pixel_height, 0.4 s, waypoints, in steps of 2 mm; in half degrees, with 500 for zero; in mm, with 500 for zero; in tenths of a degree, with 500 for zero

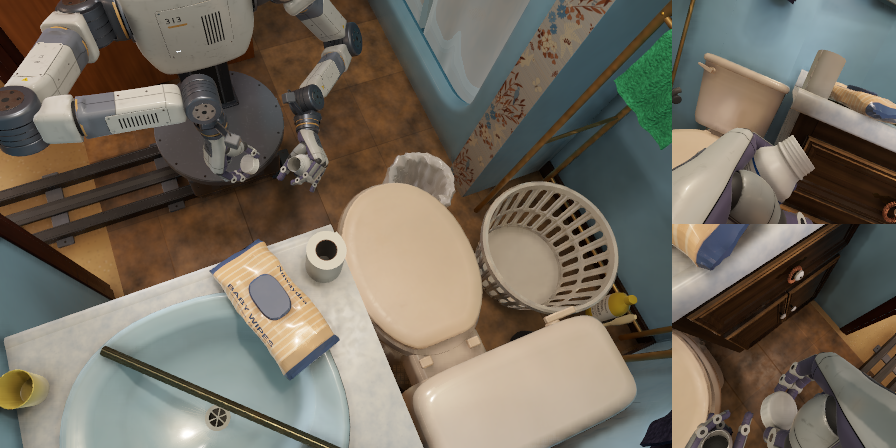R -127 1033 521, 61 76 23, -54 60 -59, 35, tips 16 21 124, 24 71 125, 6 70 125, -10 43 56, -22 42 51. L -20 1137 524, -49 40 -78, -76 26 60, 18, tips 18 -4 126, 21 -45 118, 5 -31 95, -8 -25 92, -41 -67 113. Base. Camera 1826, 7 94 35, 100 -7 0

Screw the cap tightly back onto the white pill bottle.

R247163397500500500485t503537487i497480494m500485495r500500500l501499501 L267186352503519479485t499491501i499505498m500504492r501504493l499499500 B500499500
